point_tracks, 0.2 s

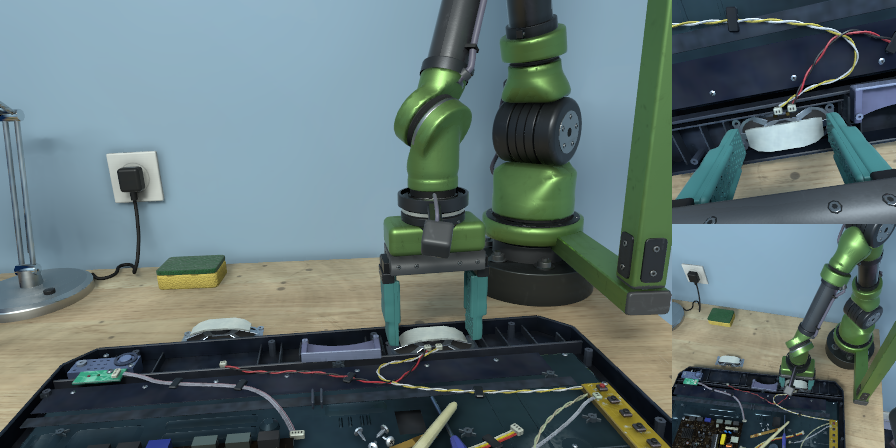R 105 112 528, 6 96 29, -100 7 -2, 78. Camera 298, -6 -96 -29
0: (431.7, 220.6, 0.493)
1: (476.5, 322.7, 0.529)
2: (387.1, 329.3, 0.527)

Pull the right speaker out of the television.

0: (431.9, 228.0, 0.496)
1: (476.3, 329.3, 0.531)
2: (387.3, 335.8, 0.529)
